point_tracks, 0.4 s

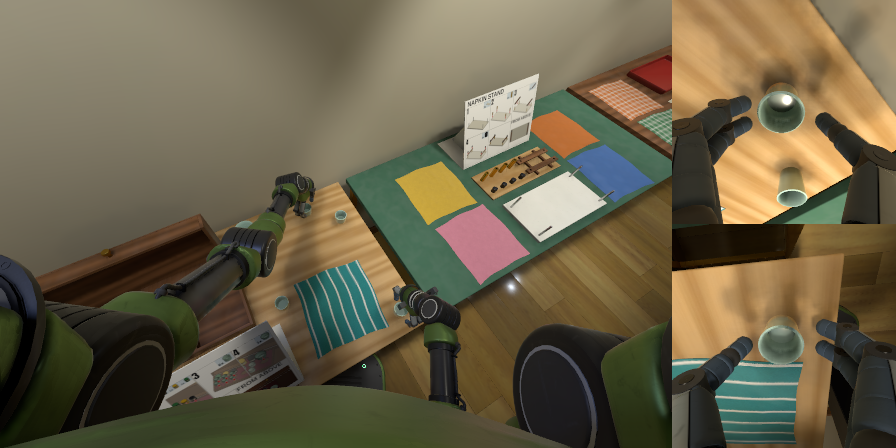R 225 282 892, 0 50 87, 46 77 -44, 63, tips 0 -41 145, 12 39 147, -12 39 147. L -119 -71 1093, 0 49 87, 42 -79 45, 63, tips 0 41 145, 12 -40 146, -12 -39 146. Base. Head 3 60. Camera 964, 0 -50 -87
0: (411.5, 298.6, 0.787)
1: (395.7, 296.6, 0.910)
2: (409.9, 319.2, 0.873)
3: (0.000, -0.041, 0.145)
4: (0.012, 0.039, 0.147)
5: (-0.012, 0.039, 0.147)
10: (302.8, 187.7, 0.989)
11: (310.5, 198.0, 1.112)
12: (301.0, 213.4, 1.075)
13: (0.000, 0.041, 0.145)
14: (0.012, -0.040, 0.146)
15: (-0.012, -0.039, 0.146)
base: (0.000, 0.000, 0.000)
head: (0.051, 1.051)

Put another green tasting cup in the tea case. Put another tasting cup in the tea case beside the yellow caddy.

0: (411.0, 299.2, 0.793)
1: (395.3, 296.9, 0.916)
2: (409.5, 319.6, 0.879)
10: (303.0, 188.9, 0.995)
11: (310.5, 198.9, 1.118)
12: (301.1, 214.4, 1.081)
13: (0.000, 0.040, 0.145)
head: (0.052, 1.050)
